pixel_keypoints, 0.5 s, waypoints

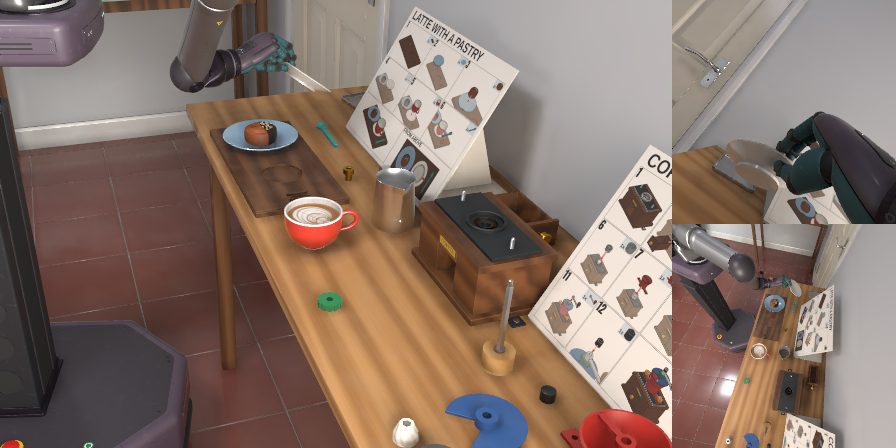R -109 -344 1703, 64 28 71, 50 -86 -11, 0, tips 16 42 122, 23 55 126, 5 54 126, -10 43 56, -22 42 51. Base. Camera 1488, 3 -86 -50

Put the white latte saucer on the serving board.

R396280365434323379438308380t502529484i496480490m500483489r500500500l500500500 B500500500
